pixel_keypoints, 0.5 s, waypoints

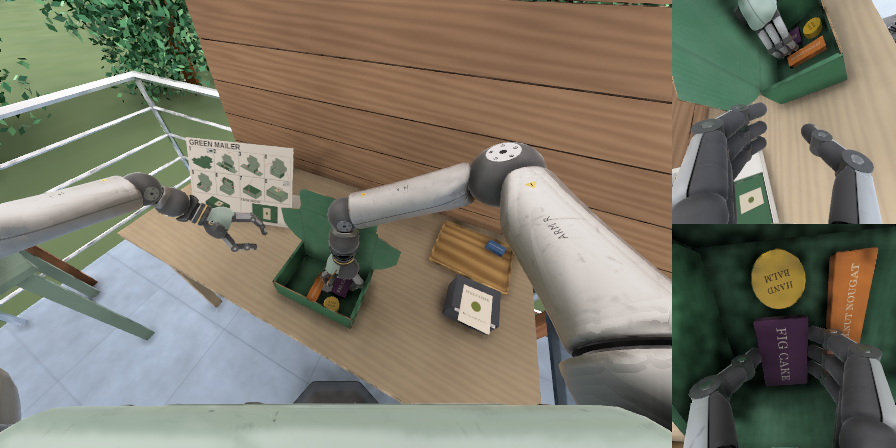R 21 187 715, 1 66 75, -90 -33 29, 50, tips 0 -34 144, 23 33 146, 0 33 146, -23 33 146. L -245 42 691, 77 42 48, -49 87 2, 39, tips 0 29 145, 23 -28 146, 0 -28 146, -23 -28 147. Base. Head 0 49. Camera 1465, 0 -66 -75

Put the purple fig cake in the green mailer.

R506557500516593499495578502t500499500i500501500m500501500r500501500 L381494500415533500426504500t500500500i500500500m500500500r500500499 B500500500 E500500
